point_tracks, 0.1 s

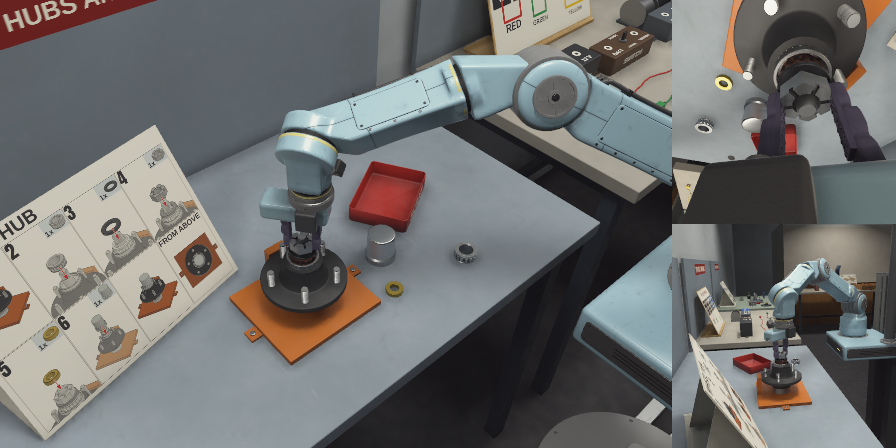R -37 27 1041, 0 72 69, -98 -14 14, 35. Base. Camera 1755, 0 -72 -69
0: (309.7, 182.4, 0.958)
1: (328.5, 242.3, 1.037)
2: (295.1, 237.5, 1.045)
base: (0.000, 0.000, 0.000)

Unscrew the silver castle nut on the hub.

0: (308.7, 178.5, 0.963)
1: (317.6, 235.2, 1.048)
2: (305.2, 237.4, 1.044)
